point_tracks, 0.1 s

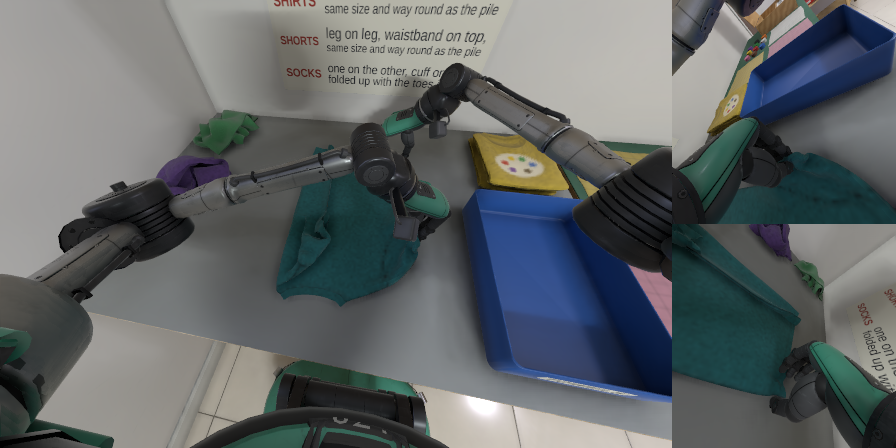R 152 -187 609, 11 46 88, -93 -27 25, 38, tips 15 20 125, 21 73 125, 4 73 126, -12 74 121, -28 76 109. L 157 21 442, 3 57 82, -99 14 -5, 0, tips 13 -38 124, 22 -50 126, 3 -50 125, -12 -47 122, -27 -49 109. Base. Head 9 43. Camera 429, -3 -57 -82
0: (397.1, 115.1, 0.504)
1: (401.7, 156.2, 0.602)
2: (380.6, 152.1, 0.617)
3: (0.015, 0.020, 0.125)
4: (0.021, 0.073, 0.125)
5: (0.004, 0.073, 0.126)
6: (-0.012, 0.074, 0.121)
7: (-0.028, 0.076, 0.109)
10: (434.7, 192.1, 0.344)
11: (409.6, 234.4, 0.442)
12: (419.5, 233.0, 0.443)
13: (0.013, -0.038, 0.124)
14: (0.022, -0.050, 0.126)
15: (0.003, -0.050, 0.125)
16: (-0.012, -0.047, 0.122)
17: (-0.027, -0.049, 0.109)
base: (0.000, 0.000, 0.000)
head: (0.151, 0.751)

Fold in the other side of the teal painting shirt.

0: (395.7, 120.2, 0.513)
1: (400.6, 159.8, 0.611)
2: (379.6, 155.7, 0.626)
6: (-0.013, 0.073, 0.121)
13: (0.019, -0.071, 0.108)
14: (0.019, -0.032, 0.117)
15: (0.005, -0.040, 0.120)
16: (-0.012, -0.048, 0.122)
head: (0.149, 0.750)
